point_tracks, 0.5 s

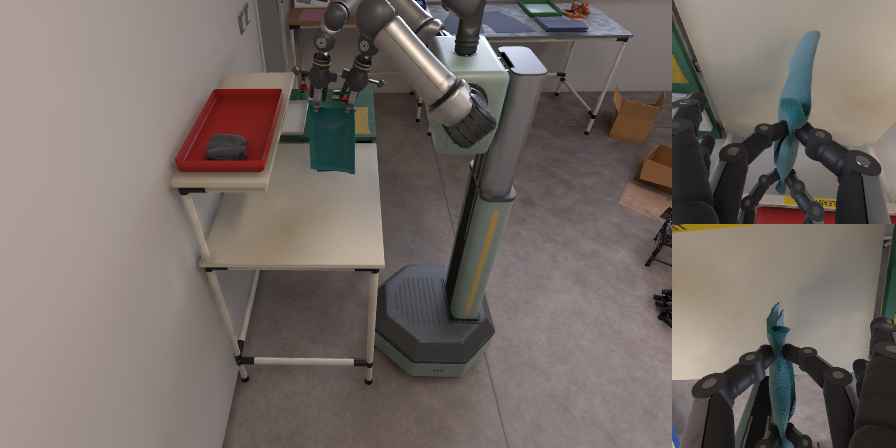R -69 -417 1538, -13 74 66, 2 -66 75, 3, tips 0 -17 144, 23 85 142, 0 4 146, -23 78 145. L 40 -414 1535, -28 69 67, -4 69 -72, 1, tips 0 19 143, 23 -78 145, 0 0 145, -23 -78 145. Base. Camera 1039, -2 -74 -67
0: (319.3, 72.7, 1.459)
1: (315.4, 107.0, 1.529)
2: (315.7, 104.0, 1.546)
3: (0.000, -0.017, 0.144)
4: (0.023, 0.085, 0.142)
5: (0.000, 0.004, 0.146)
6: (-0.023, 0.078, 0.145)
10: (357.1, 75.3, 1.455)
11: (346.3, 107.8, 1.528)
12: (346.5, 104.8, 1.543)
13: (0.000, 0.019, 0.143)
14: (0.023, -0.078, 0.145)
15: (0.000, 0.000, 0.145)
16: (-0.023, -0.078, 0.145)
base: (0.000, 0.000, 0.000)

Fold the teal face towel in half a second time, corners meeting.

0: (319.5, 83.3, 1.467)
1: (315.5, 117.3, 1.533)
2: (315.8, 114.9, 1.549)
3: (0.000, 0.007, 0.133)
5: (0.000, -0.030, 0.122)
10: (357.0, 85.7, 1.463)
11: (346.3, 118.1, 1.531)
12: (346.3, 115.5, 1.546)
13: (0.000, -0.001, 0.135)
14: (0.023, -0.077, 0.145)
15: (0.000, 0.031, 0.121)
16: (-0.023, -0.077, 0.145)
